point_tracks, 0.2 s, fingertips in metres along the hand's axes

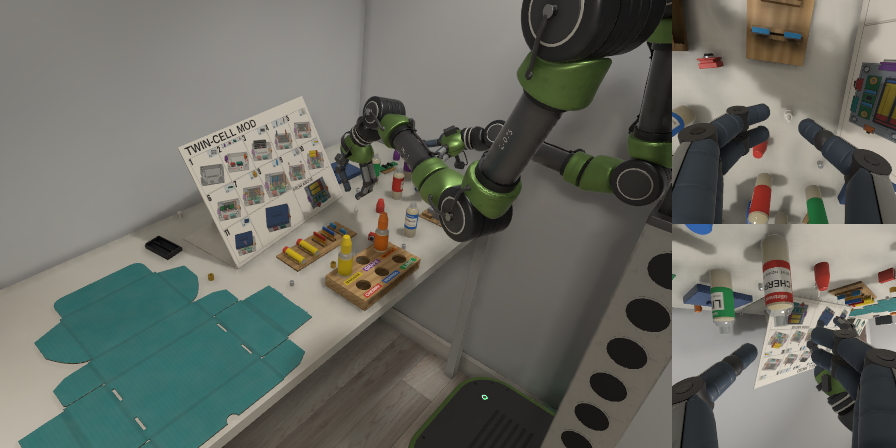R 215 -179 1333, -91 38 14, 11 57 -82, 50, tips 0 -34 145, 12 33 146, -12 33 147. L 48 -90 1251, -3 83 55, -76 -38 53, 26, tips 0 22 145, 12 -21 147, -12 -21 146. Base. Camera 1545, 3 -82 -57
0: (453.7, 140.9, 1.316)
1: (409.6, 152.9, 1.361)
2: (415.8, 164.4, 1.304)
3 thumb: (0.000, -0.034, 0.145)
4 index: (0.012, 0.033, 0.146)
5 middle: (-0.012, 0.033, 0.147)
10: (356.0, 145.9, 1.185)
11: (346.6, 185.4, 1.263)
12: (360.5, 191.4, 1.239)
13 thumb: (0.000, 0.022, 0.145)
14 index: (0.012, -0.021, 0.147)
15 middle: (-0.012, -0.021, 0.146)
base: (0.000, 0.000, 0.000)

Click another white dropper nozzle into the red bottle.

0: (453.7, 140.8, 1.316)
1: (409.7, 152.9, 1.361)
2: (415.9, 164.4, 1.304)
3 thumb: (0.000, -0.033, 0.145)
5 middle: (-0.012, 0.034, 0.147)
10: (360.9, 152.7, 1.221)
11: (351.8, 190.1, 1.302)
12: (364.7, 196.5, 1.276)
14 index: (0.012, -0.021, 0.146)
